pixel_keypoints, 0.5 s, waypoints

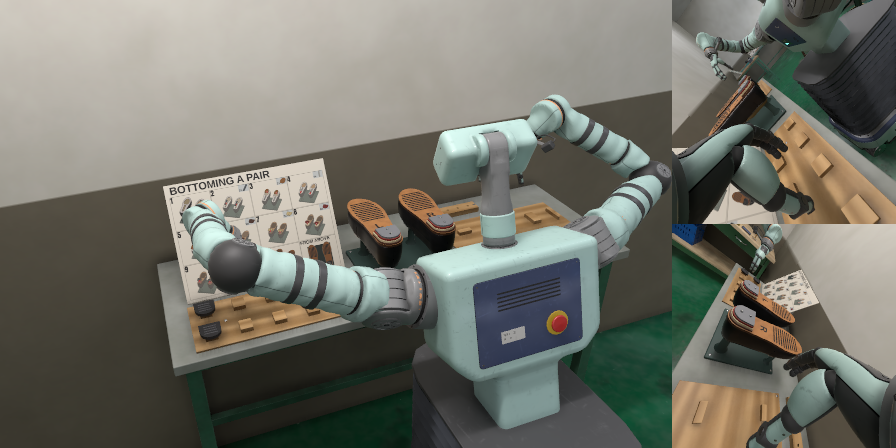R 420 -114 1508, 4 86 51, -96 -10 24, 81, tips 12 -10 103, 18 88 104, 3 89 105. L -177 130 1360, 4 86 52, -94 21 -27, 61, tips 13 -3 105, 18 -76 105, 3 -76 106. Base. Camera 913, -4 -86 -51

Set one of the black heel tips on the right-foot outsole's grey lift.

R668366500683434500642430500t500500500m500500500 L365568495355638495390626494t500500500i500500500m500500500 B500500500
